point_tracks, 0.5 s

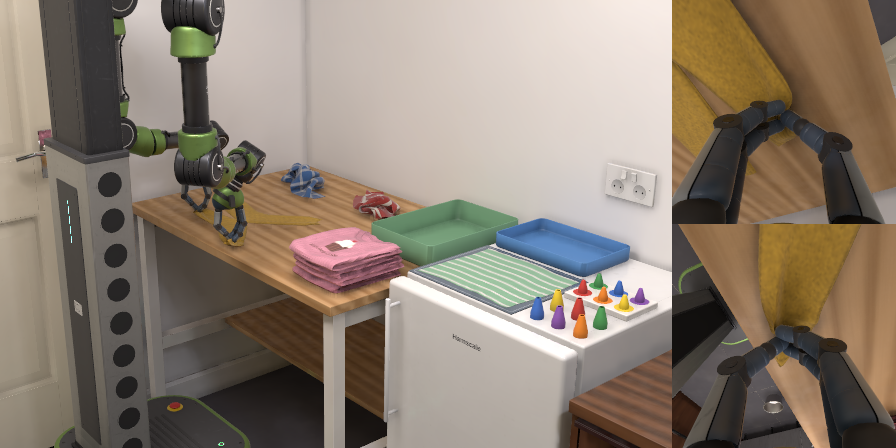R -299 35 2722, 4 94 34, 92 -18 36, 0, tips 0 -3 144, 12 0 144, -12 5 146. L -432 -54 2982, 6 94 33, -100 4 5, 0, tips 0 5 145, 12 -7 146, -12 -5 146. Base. Camera 956, 0 -94 -33
0: (226.8, 195.4, 2.681)
1: (227.0, 235.9, 2.718)
2: (233.7, 234.6, 2.726)
3: (0.000, -0.003, 0.144)
4: (0.012, 0.000, 0.144)
5: (-0.012, 0.005, 0.146)
10: (193.0, 168.9, 2.942)
11: (193.8, 205.9, 2.982)
12: (200.1, 205.6, 2.982)
13: (0.000, 0.005, 0.145)
14: (0.012, -0.007, 0.146)
15: (-0.012, -0.005, 0.146)
base: (0.000, 0.000, 0.000)

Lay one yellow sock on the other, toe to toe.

0: (234.0, 168.1, 2.680)
1: (245.6, 205.5, 2.733)
2: (251.4, 202.2, 2.740)
3: (0.000, 0.026, 0.124)
4: (0.012, -0.020, 0.132)
5: (-0.012, -0.021, 0.131)
10: (185.3, 145.4, 2.926)
11: (198.3, 180.7, 2.971)
12: (204.3, 178.1, 2.972)
13: (0.000, -0.025, 0.124)
14: (0.012, 0.017, 0.132)
15: (-0.012, 0.020, 0.132)
base: (0.000, 0.000, -0.001)
